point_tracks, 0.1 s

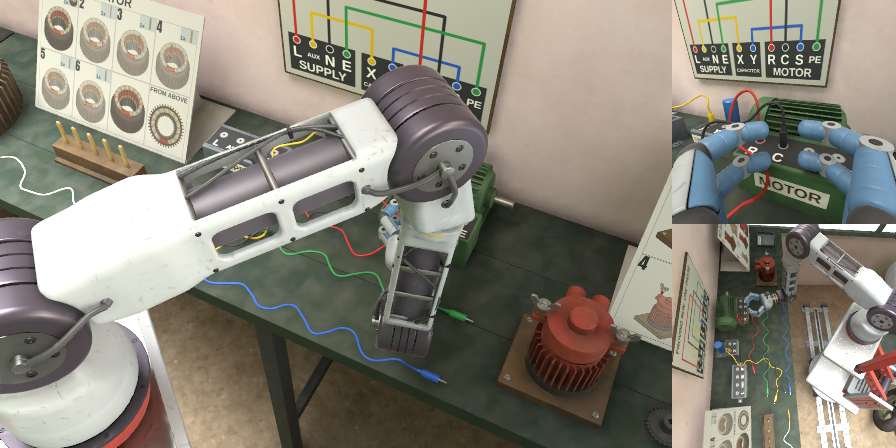R 146 -26 1132, 18 -70 69, 98 9 -17, 28, tips 19 -22 131, 18 22 131, -18 22 131, -18 -22 131. Base. Camera 965, -2 -65 -76
0: (413.0, 259.7, 1.049)
1: (406.1, 206.6, 1.136)
2: (434.3, 209.0, 1.128)
3: (0.019, -0.022, 0.131)
4: (0.018, 0.022, 0.131)
5: (-0.018, 0.022, 0.131)
6: (-0.018, -0.022, 0.131)
base: (0.000, 0.000, 0.000)

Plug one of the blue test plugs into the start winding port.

0: (419.3, 272.0, 1.009)
1: (403.7, 226.7, 1.109)
2: (431.9, 224.7, 1.102)
3: (0.018, -0.021, 0.131)
